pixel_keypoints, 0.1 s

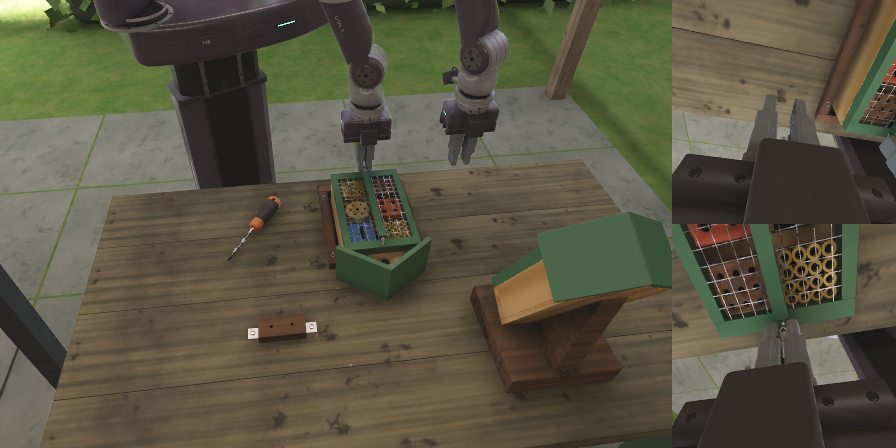R 61 -131 1047, 1 70 71, -99 9 -8, 8. L 251 -137 990, -1 70 72, -99 9 -10, 17. Base. Camera 763, 0 -70 -71

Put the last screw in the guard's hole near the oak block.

R529340504531410503522412504 L633322500613399500630397500
